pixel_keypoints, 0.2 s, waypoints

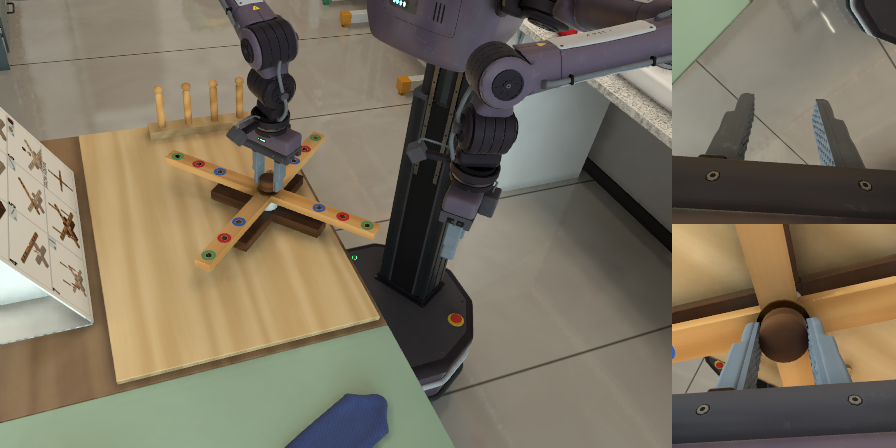R -130 -85 1230, -9 74 66, -84 -41 35, 34. L 184 26 1000, -9 74 66, 42 -58 70, 44. Base. Camera 1674, 9 -75 -66

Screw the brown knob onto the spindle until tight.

R434356500447444498418423502 L633433500 B500500500
